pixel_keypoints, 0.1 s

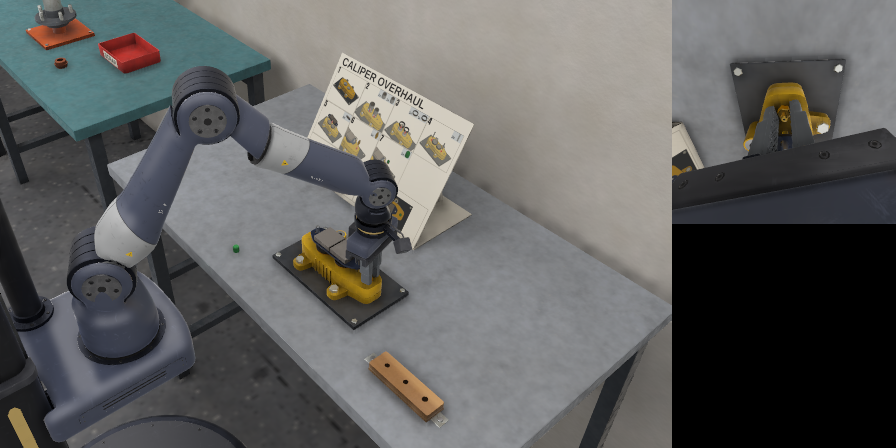R 68 100 1395, -1 76 65, -58 53 -62, 17. Base. Camera 1043, 0 -76 -64

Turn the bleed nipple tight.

R535505500536569496530577504 B500500500
